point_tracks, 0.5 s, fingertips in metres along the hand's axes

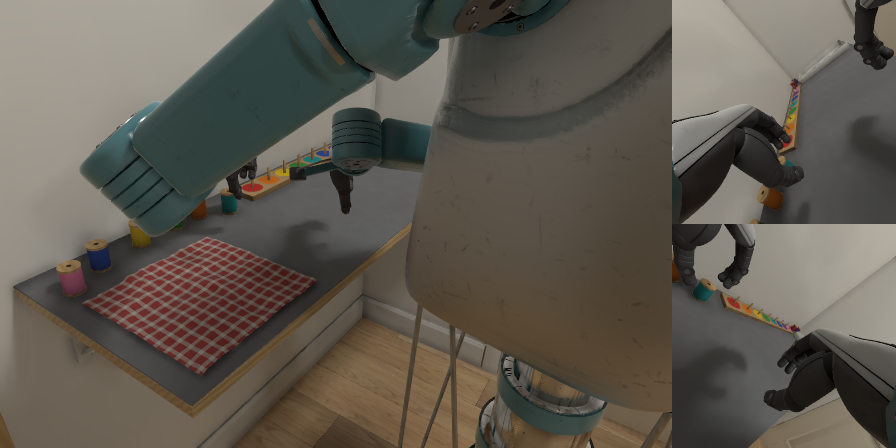R 15 -50 867, 5 70 71, -6 -71 70, 40, tips 16 19 124, 21 74 126, 4 74 125. L -170 -76 905, 4 70 71, -20 70 -68, 40, tips 15 -19 124, 21 -74 125, 4 -75 125. Base. Camera 461, 3 -88 -47
0: (340.7, 138.7, 0.782)
1: (344.7, 206.4, 0.846)
2: (342.1, 183.5, 0.888)
3 thumb: (0.016, 0.019, 0.124)
4 index: (0.021, 0.074, 0.126)
5 middle: (0.004, 0.074, 0.125)
10: (229.8, 126.4, 0.819)
11: (236.9, 192.2, 0.884)
12: (247.6, 171.0, 0.925)
13 thumb: (0.015, -0.019, 0.124)
14 index: (0.021, -0.074, 0.125)
15 middle: (0.004, -0.075, 0.125)
base: (0.000, 0.000, 0.000)

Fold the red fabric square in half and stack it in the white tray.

0: (341.1, 138.6, 0.783)
1: (345.0, 206.3, 0.847)
2: (342.4, 183.4, 0.889)
3 thumb: (0.016, 0.019, 0.125)
10: (230.3, 126.2, 0.820)
11: (237.2, 192.0, 0.885)
12: (247.9, 170.9, 0.926)
13 thumb: (0.015, -0.019, 0.125)
14 index: (0.021, -0.075, 0.125)
base: (-0.021, 0.027, 0.029)
